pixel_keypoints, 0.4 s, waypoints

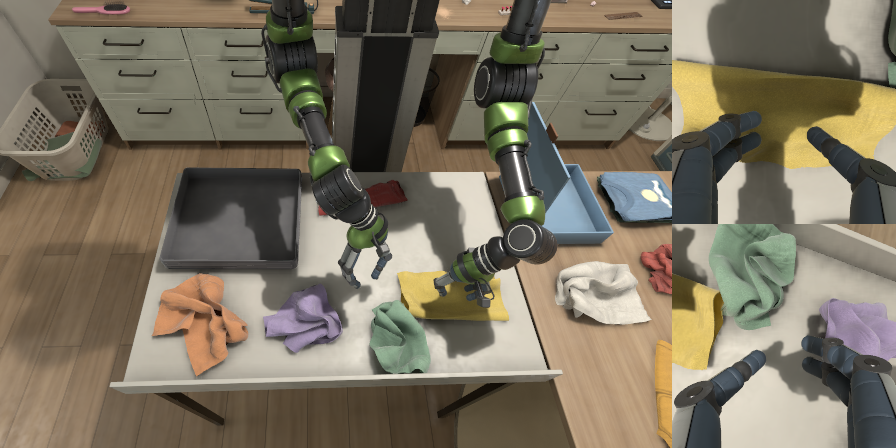R 65 117 856, -1 87 49, -90 20 -38, 34, tips 0 -26 145, 12 25 146, -12 25 146. L 282 158 892, -3 56 83, -100 -1 -3, 44, tips 0 31 145, 12 -30 146, -12 -30 147. Base. Camera 868, 3 -55 -83

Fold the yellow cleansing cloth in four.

R530511499538575500514584500t500501500i500499500m500500500 L631575532602608528627607529t500500500i500500500m500500500 B500500500
